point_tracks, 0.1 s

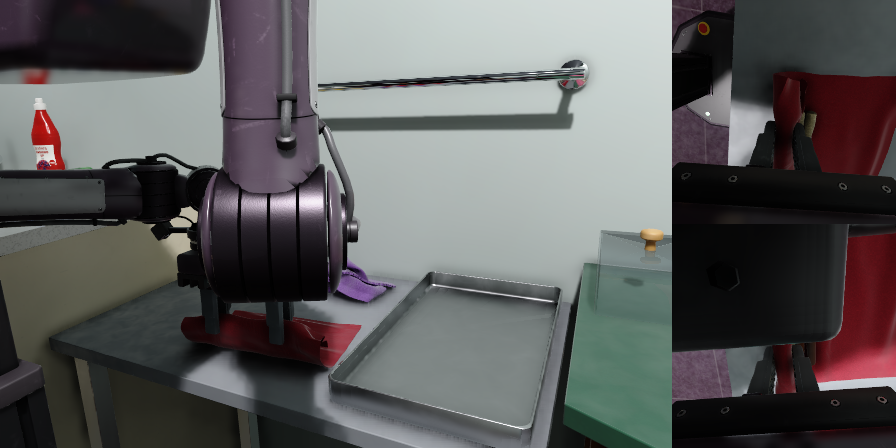R -80 158 734, 2 98 20, 38 -19 90, 18. L -184 153 776, 2 98 20, 39 -19 90, 18. Base. Camera 1104, -4 -97 -25
0: (276.7, 251.7, 0.710)
1: (274.0, 335.8, 0.717)
2: (286.4, 325.9, 0.751)
10: (211.4, 246.3, 0.752)
11: (224.1, 316.9, 0.793)
12: (209.5, 325.9, 0.758)
base: (0.000, 0.000, 0.000)

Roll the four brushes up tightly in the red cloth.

0: (278.2, 248.5, 0.713)
1: (276.1, 331.9, 0.721)
2: (287.4, 322.9, 0.752)
10: (213.1, 242.9, 0.756)
11: (224.4, 314.0, 0.794)
12: (211.4, 321.7, 0.763)
